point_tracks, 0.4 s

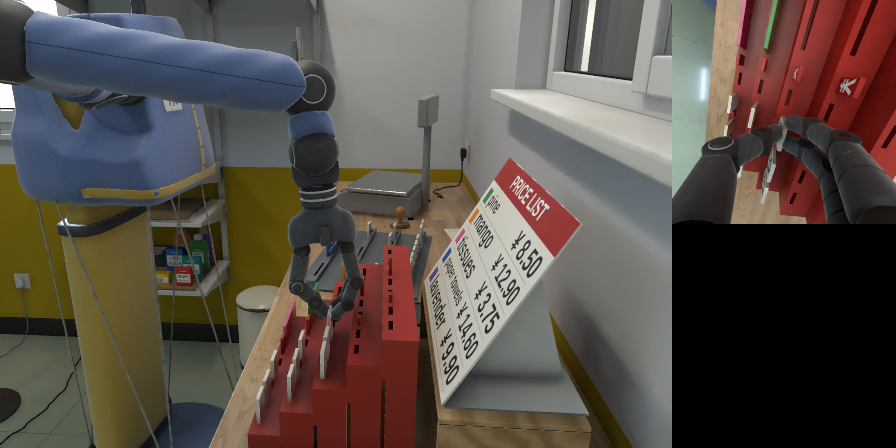R -10 139 948, 10 96 26, 99 -12 9, 0, tips 0 -12 175, 15 10 177, -15 7 178. Base. Camera 586, -1 -95 -30
0: (322.0, 237.4, 0.916)
1: (323.4, 305.6, 0.947)
2: (335.1, 304.0, 0.949)
3: (0.000, -0.012, 0.175)
4: (0.015, 0.010, 0.177)
5: (-0.015, 0.007, 0.178)
base: (0.000, 0.000, 0.000)

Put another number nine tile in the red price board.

0: (321.4, 233.8, 0.914)
1: (322.9, 302.3, 0.945)
2: (334.6, 300.6, 0.946)
3: (0.000, 0.009, 0.165)
4: (0.015, -0.011, 0.167)
5: (-0.015, -0.010, 0.169)
